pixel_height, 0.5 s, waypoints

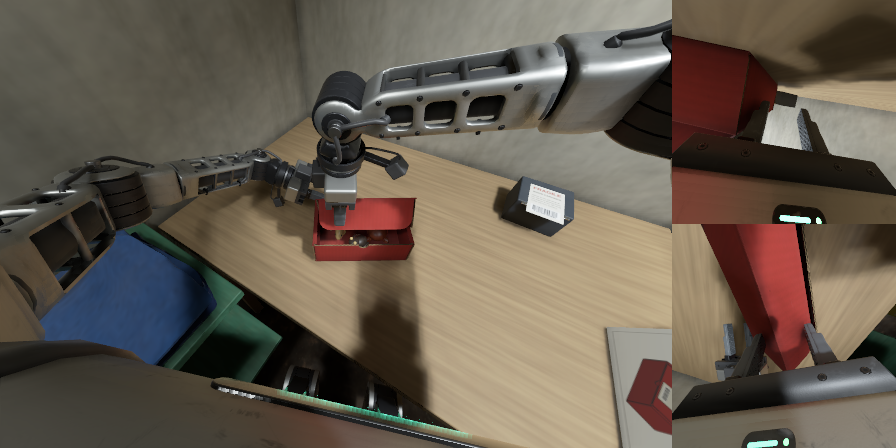R 7 331 304, 0 99 16, -1 16 -99, 55. L -4 424 432, 92 37 -12, 12 0 99, 40. Base. Head 10 52. Camera 476, 0 79 62, 100 0 0

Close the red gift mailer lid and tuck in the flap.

R339209139500498500499 L333194053500499500500 B500500500
